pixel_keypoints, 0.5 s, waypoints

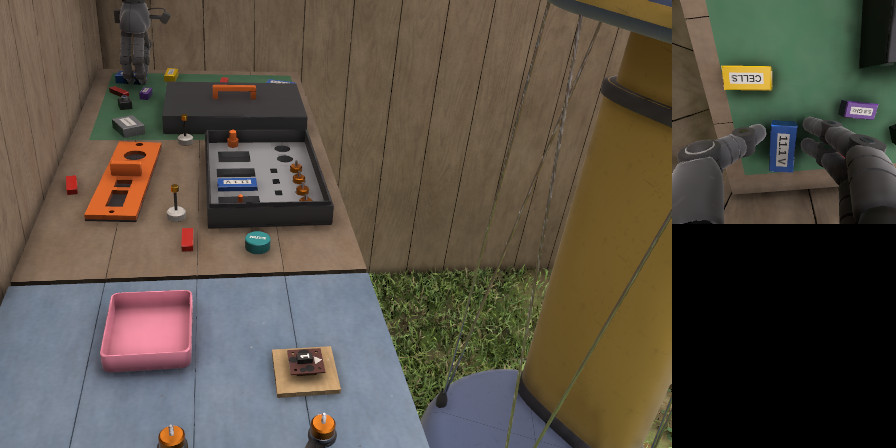R -503 -391 1688, -7 85 53, 0 53 -85, 47, tips 0 -35 177, 15 34 178, -15 34 178. Base. Camera 1412, 7 -85 -52

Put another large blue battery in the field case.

R301202500308266497302277503t500505500i500494500m500495500
